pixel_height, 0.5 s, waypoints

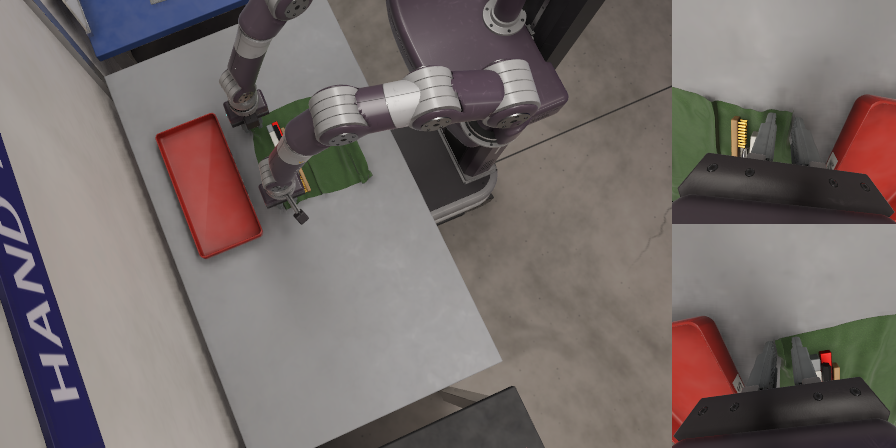R -229 1448 583, -1 100 0, 92 1 38, 24. L -140 1448 384, 0 100 0, -92 0 -38, 24. Base. Camera 1462, -1 98 22, 100 1 0

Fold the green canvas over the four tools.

R251124010 L285200011 B500500500
